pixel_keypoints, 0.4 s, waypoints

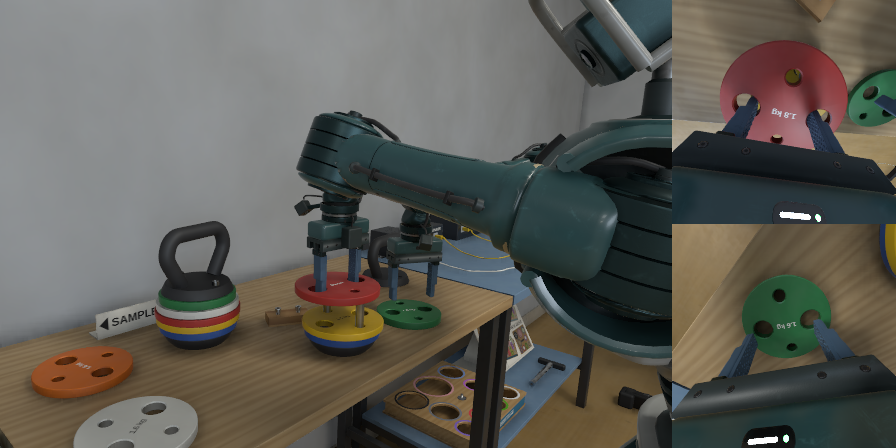R 166 149 1073, -3 98 20, -95 4 -31, 80. L 3 111 906, -2 98 20, 75 -12 65, 69. Base. Camera 412, 3 -98 -20

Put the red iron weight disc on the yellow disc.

R578521499594598499554603499 L509493513523580509491593517 B500500500
